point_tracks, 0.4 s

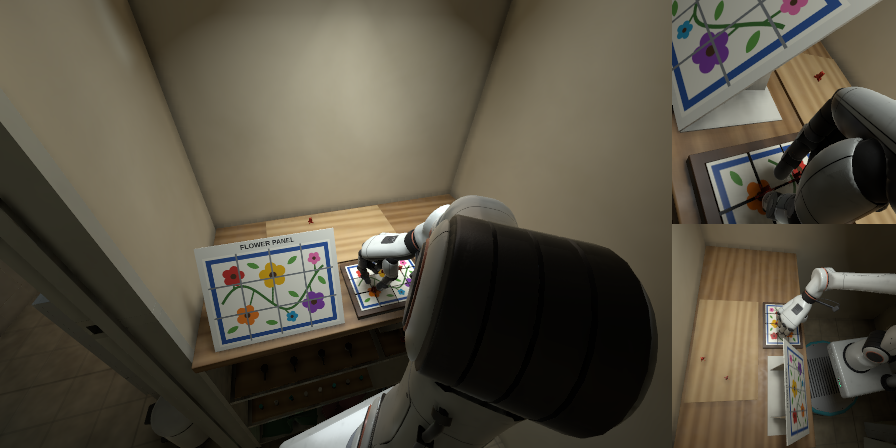R 112 171 747, -2 77 64, -83 -37 42, 5, tips 21 47 177, 22 85 178, 9 62 105, -14 57 94, -30 55 85. Base. Camera 1517, 0 -79 -62
0: (378.3, 252.5, 0.670)
1: (376.9, 282.8, 0.742)
2: (369.3, 278.8, 0.752)
3: (0.021, 0.047, 0.177)
4: (0.022, 0.085, 0.178)
5: (0.009, 0.062, 0.105)
6: (-0.014, 0.057, 0.094)
7: (-0.030, 0.055, 0.085)
base: (0.000, 0.000, 0.000)

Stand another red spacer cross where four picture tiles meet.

0: (368.8, 233.4, 0.690)
1: (368.3, 264.8, 0.761)
2: (361.2, 261.0, 0.772)
3: (0.022, 0.047, 0.177)
5: (0.009, 0.061, 0.105)
7: (-0.030, 0.055, 0.084)
